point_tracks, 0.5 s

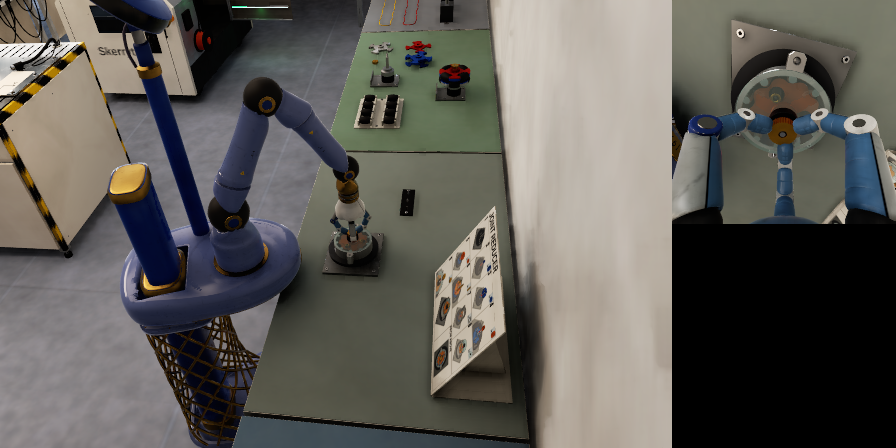R 51 36 1760, 9 75 65, 89 24 -40, 24, tips 0 -22 131, 18 9 130, -15 10 130. Base. Camera 1249, -9 -76 -65
0: (348.7, 204.3, 1.682)
1: (345.4, 232.9, 1.769)
2: (358.2, 236.4, 1.751)
3: (0.000, -0.022, 0.131)
4: (0.018, 0.009, 0.130)
5: (-0.015, 0.010, 0.130)
base: (0.000, 0.000, 0.000)

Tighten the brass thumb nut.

0: (346.9, 204.3, 1.681)
1: (350.2, 231.5, 1.771)
2: (350.2, 237.9, 1.749)
3: (0.000, -0.008, 0.122)
4: (-0.002, 0.001, 0.116)
5: (-0.001, -0.003, 0.117)
